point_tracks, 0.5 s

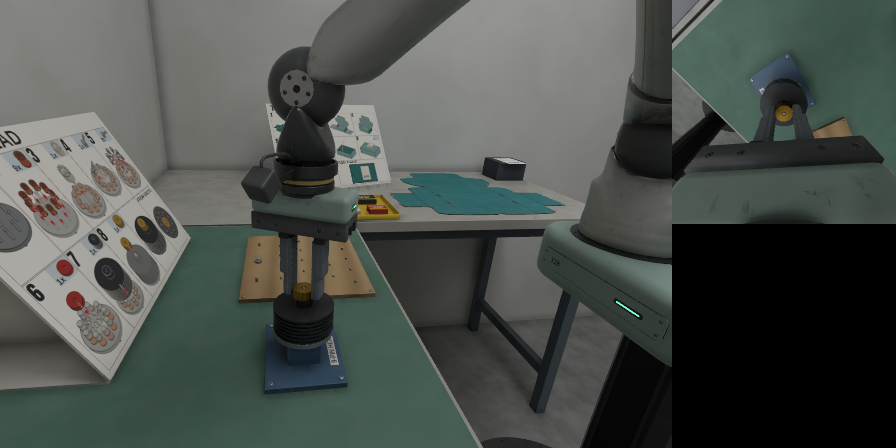R -39 74 451, -4 94 35, -95 -14 27, 24. Base. Camera 1133, 4 -94 -35
0: (304.4, 187.6, 0.410)
1: (320.3, 287.2, 0.445)
2: (286.3, 280.4, 0.457)
base: (0.000, 0.000, 0.000)

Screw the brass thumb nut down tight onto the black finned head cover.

0: (304.9, 177.6, 0.406)
1: (327.2, 280.0, 0.440)
2: (280.5, 271.0, 0.456)
